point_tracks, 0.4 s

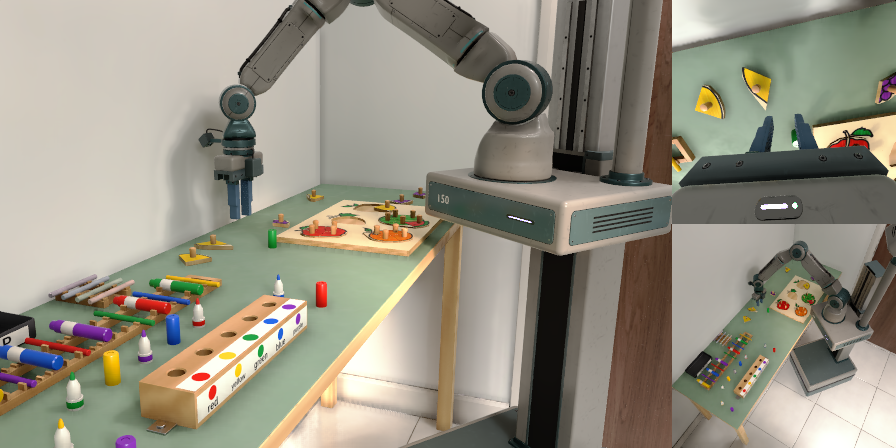R -199 -26 1341, 0 97 24, 45 -21 87, 30. Base. Camera 369, 1 -97 -24
0: (237.9, 153.1, 1.313)
1: (232.8, 212.8, 1.319)
2: (246.6, 208.1, 1.363)
base: (0.000, 0.000, 0.000)

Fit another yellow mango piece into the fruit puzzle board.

0: (209.5, 162.7, 1.299)
1: (204.7, 223.0, 1.306)
2: (218.7, 217.9, 1.350)
